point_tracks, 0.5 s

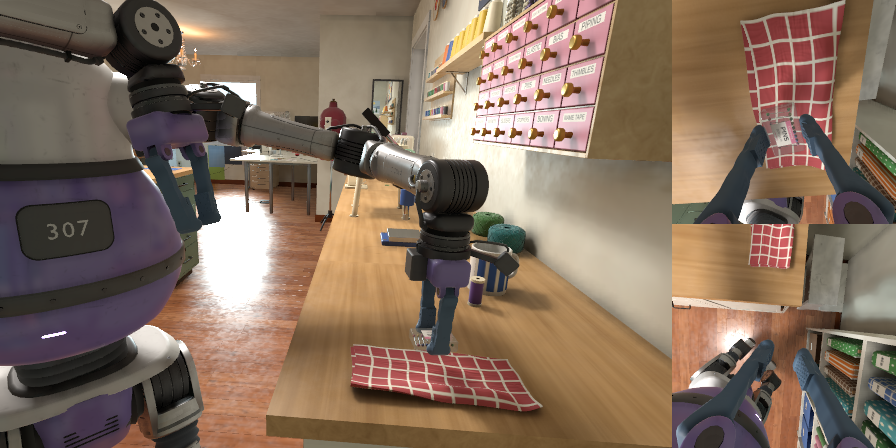R -170 -10 467, 25 95 17, -25 23 -94, 26. L 137 154 536, -4 96 26, 7 26 -96, 39. Camera 1196, 3 -97 -25
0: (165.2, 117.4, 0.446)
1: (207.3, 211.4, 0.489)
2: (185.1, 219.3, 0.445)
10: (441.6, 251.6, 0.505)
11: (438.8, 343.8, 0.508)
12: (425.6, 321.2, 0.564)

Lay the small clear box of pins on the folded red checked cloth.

0: (165.3, 117.3, 0.447)
1: (207.4, 211.2, 0.489)
2: (185.1, 219.2, 0.445)
10: (440.3, 277.0, 0.513)
11: (437.8, 366.3, 0.519)
12: (426.1, 344.4, 0.570)
